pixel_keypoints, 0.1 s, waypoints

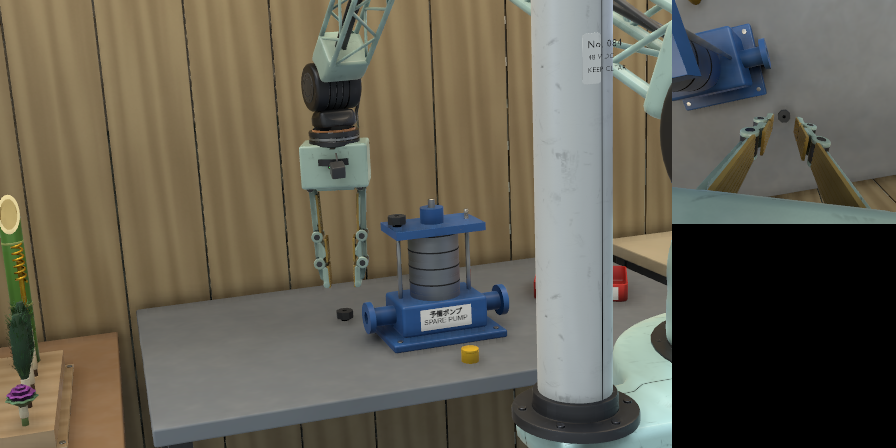R 12 88 1681, 6 97 22, -99 4 11, 42. Camera 536, -6 -97 -21

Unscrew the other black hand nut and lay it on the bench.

R502398485517500472494493496
